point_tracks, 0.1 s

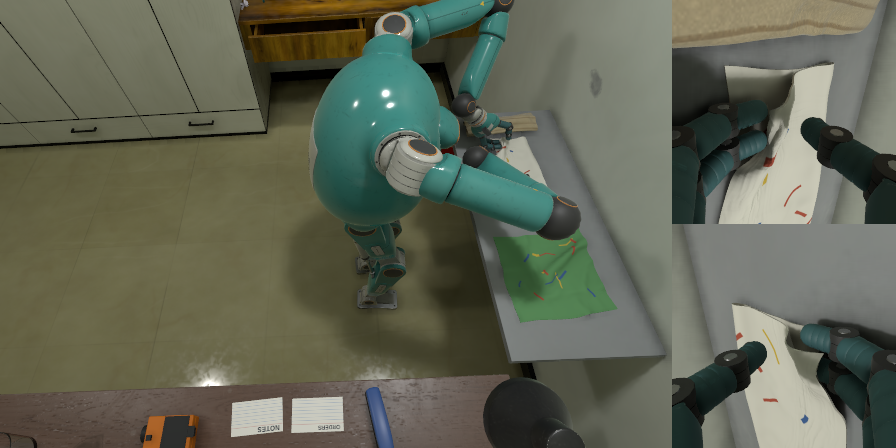R 567 -101 1181, 76 34 55, -65 42 64, 23, tips 0 -21 145, 12 19 147, -12 19 147. L 571 -288 1302, 76 33 57, 65 -43 -63, 22, tips 0 20 145, 12 -19 146, -12 -19 147. Base. Camera 1840, -5 -53 -85
0: (496.6, 175.0, 1.114)
1: (523.4, 187.4, 1.167)
2: (510.3, 193.9, 1.195)
3: (0.000, -0.021, 0.145)
4: (0.012, 0.019, 0.147)
5: (-0.012, 0.019, 0.147)
10: (482.5, 122.5, 1.234)
11: (506.9, 135.8, 1.289)
12: (495.5, 142.7, 1.315)
13: (0.000, 0.020, 0.145)
14: (0.012, -0.019, 0.146)
15: (-0.012, -0.019, 0.147)
base: (0.000, 0.000, 0.000)

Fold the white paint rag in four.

0: (496.8, 174.6, 1.113)
1: (523.6, 187.1, 1.166)
2: (510.6, 193.5, 1.193)
3: (0.000, -0.020, 0.145)
5: (-0.012, 0.019, 0.146)
10: (482.6, 122.3, 1.233)
11: (507.0, 135.6, 1.288)
12: (495.6, 142.5, 1.314)
15: (-0.012, -0.019, 0.146)
